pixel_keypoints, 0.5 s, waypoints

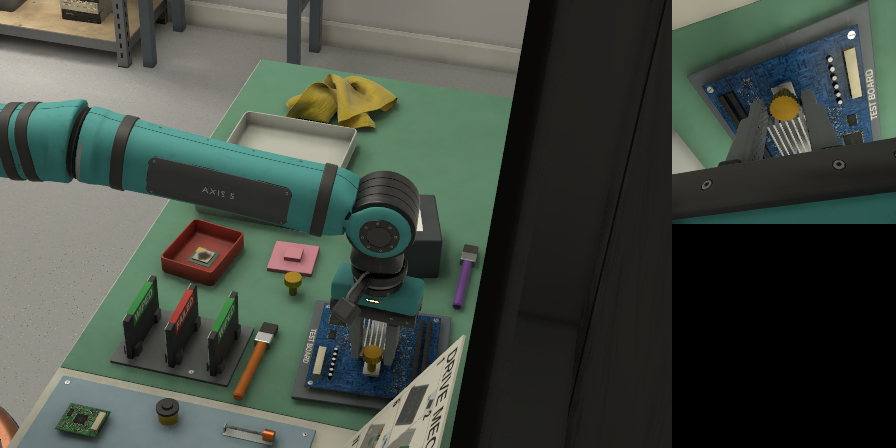R 49 167 1431, -3 80 60, -96 -20 21, 33. Camera 1056, 3 -80 -60

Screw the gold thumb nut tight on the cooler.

R541584500548671515523702485
